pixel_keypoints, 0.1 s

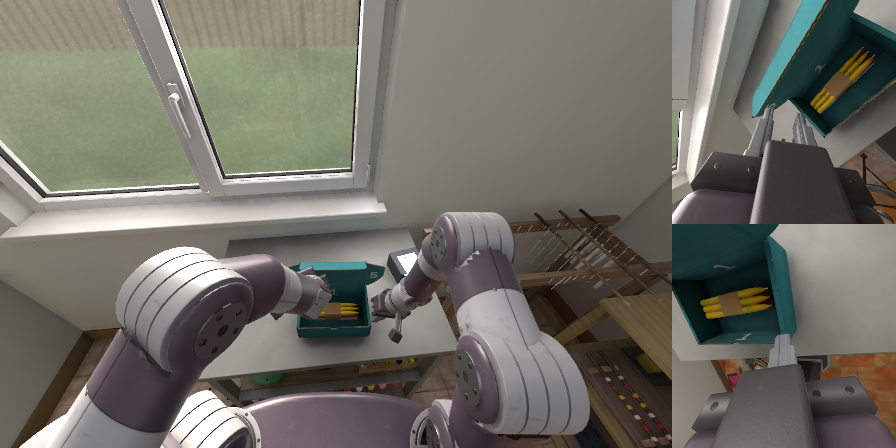R 121 284 771, -31 57 76, 95 20 24, 0. L -72 166 707, -11 11 99, 38 92 -6, 30. Base. Camera 853, 0 -72 -69

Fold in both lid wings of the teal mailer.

R559610506535631502544632505 L471593509473592507469582506 B500500500
